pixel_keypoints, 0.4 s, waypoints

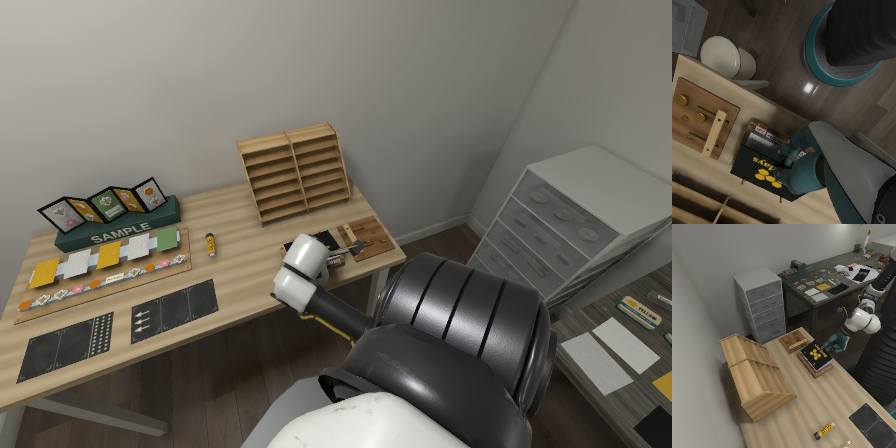R -54 84 768, -16 -36 92, 15 91 38, 1, tips 14 38 124, 24 53 126, 6 54 125, -10 43 56, -22 42 51. Base. Head -55 48. Camera 710, 0 -67 -74

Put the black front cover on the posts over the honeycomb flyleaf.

R487582450481536454483552461t501495500i500509500m500507500r500498505l500498505 B500500500
